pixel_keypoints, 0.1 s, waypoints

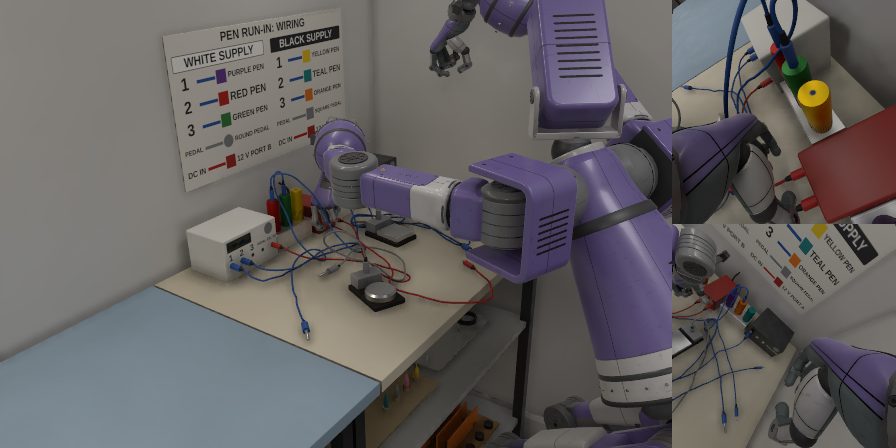R 293 -364 1557, 39 86 32, -72 7 69, 13, tips 17 27 106, 18 67 107, 6 43 74, -10 40 66. L -13 -11 1567, 20 71 68, 48 -67 56, 31, tips 14 -15 111, 15 -81 112, 6 -43 72, -10 -40 64. Base. Camera 1456, -5 -92 -40

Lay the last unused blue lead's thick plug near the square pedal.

R601208500624275498611280501t499500501i500501500m500501499r500500500 L502418467523465466504489464t502511514i500491513m500499502r500500502 B500500500
